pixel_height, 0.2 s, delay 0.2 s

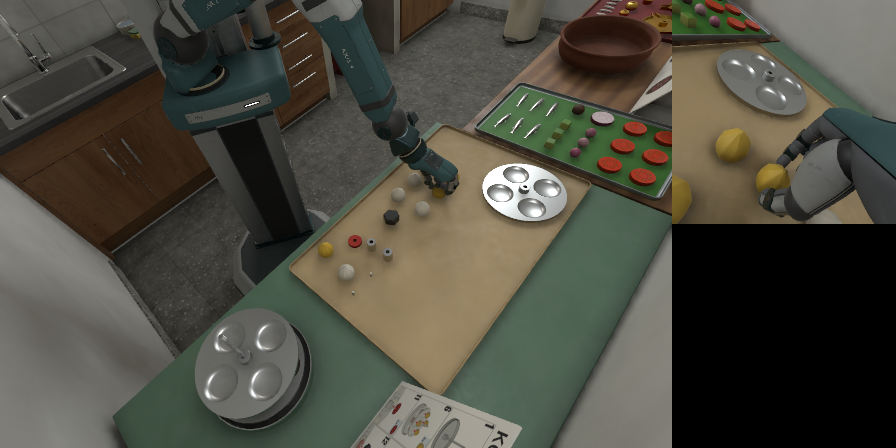R 171 677 601, 10 98 14, 82 0 -57, 16, tips 15 25 124, 15 68 125, 7 43 70. Camera 705, -11 79 60, 99 14 0

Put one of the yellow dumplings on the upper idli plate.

R439182048500500500484t501510498i501490498m500500496
